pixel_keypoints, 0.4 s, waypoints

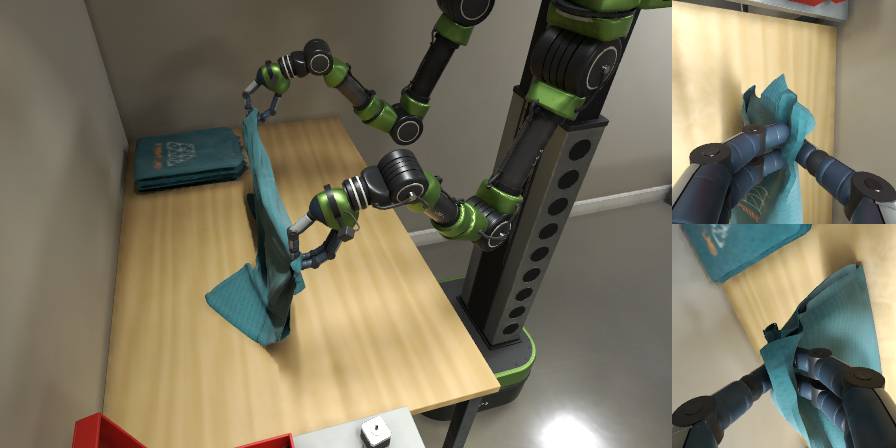R -227 -300 1304, -54 76 36, 84 45 30, 2, tips 0 -10 144, 12 9 147, -12 9 146. L -62 63 876, -53 76 36, -83 -38 -42, 0, tips 0 12 145, 12 -4 146, -12 -5 146. Base. Camera 1716, 1 -77 -64

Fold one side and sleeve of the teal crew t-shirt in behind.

R442276502419329502423333501t500531479i500470483m500474486 L506465501466538500475544500t500466478i500527484m500527484 B428475501
